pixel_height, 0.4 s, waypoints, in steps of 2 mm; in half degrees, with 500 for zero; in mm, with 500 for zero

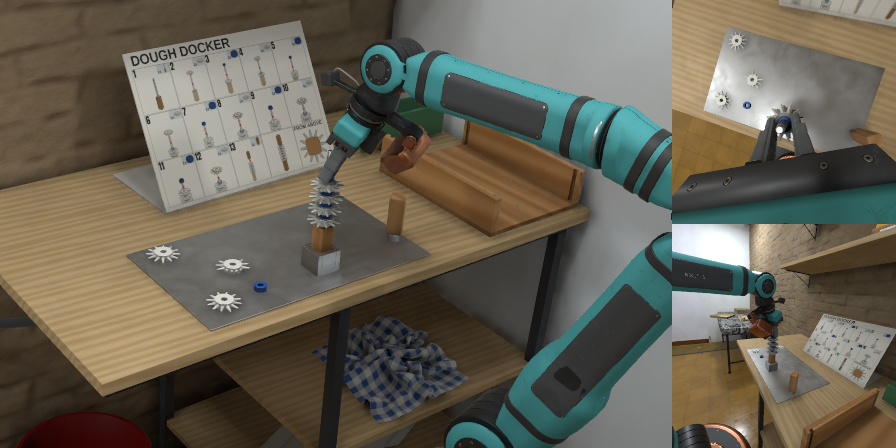R 56 809 1676, -38 91 15, 37 0 93, 21. Camera 1820, 4 48 88, 100 -8 0

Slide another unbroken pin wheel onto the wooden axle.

R328173503500500500513
